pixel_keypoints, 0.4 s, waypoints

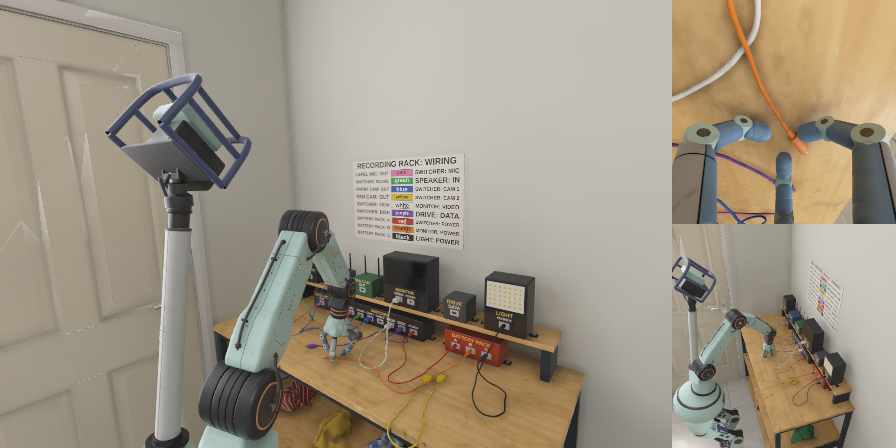R -3 450 1155, -8 98 20, -95 -2 -31, 31, tips 0 -24 133, 21 12 132, -20 12 133. Base. Camera 628, -5 -99 -15

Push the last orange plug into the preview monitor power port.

R501650501504697500492698502t500500500i500500500m500500500 B500500500
